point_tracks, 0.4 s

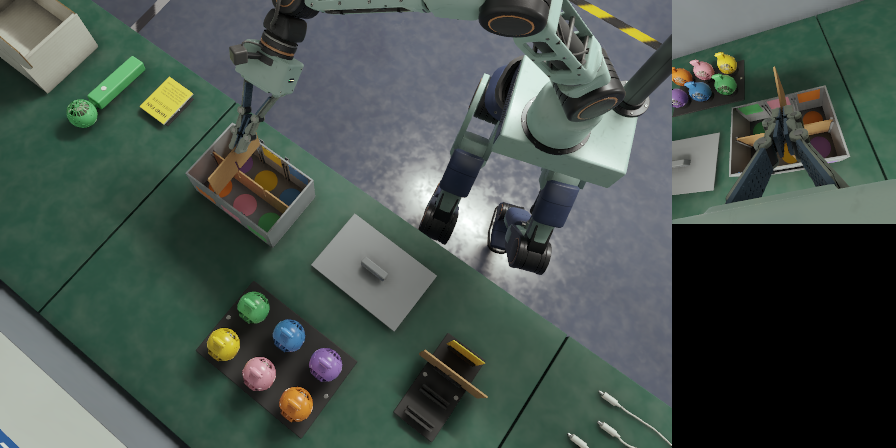R -181 -155 999, -42 79 44, -82 -54 20, 2. Base. Camera 1083, 0 -31 -95
0: (262.1, 82.9, 0.946)
1: (243.9, 143.6, 0.997)
2: (235.0, 137.8, 1.001)
base: (0.000, 0.000, 0.000)

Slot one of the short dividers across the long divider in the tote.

0: (259.9, 80.0, 0.952)
1: (239.8, 139.5, 1.003)
2: (231.8, 133.9, 1.007)
